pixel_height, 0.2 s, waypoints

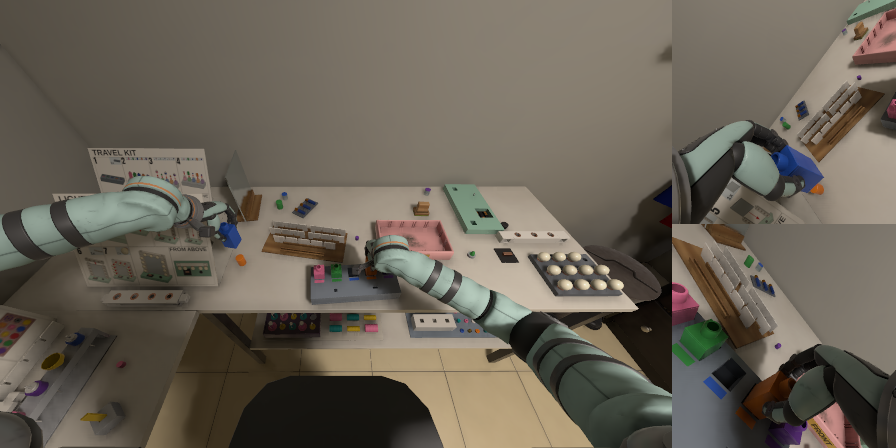R 108 579 377, 4 100 0, -8 0 100, 27, tips 13 17 104, 20 56 105, 5 56 105. L -269 420 362, 0 100 1, -18 1 -98, 27, tips 13 -19 104, 20 -58 105, 6 -59 104. Base. Head 0 45. Camera 672, 0 74 68, 100 0 0

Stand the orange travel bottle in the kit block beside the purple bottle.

R370262086500500500485t501513497i499494498m500492497 L226230252500500500485t501487497i499507498m500506498 B500500500
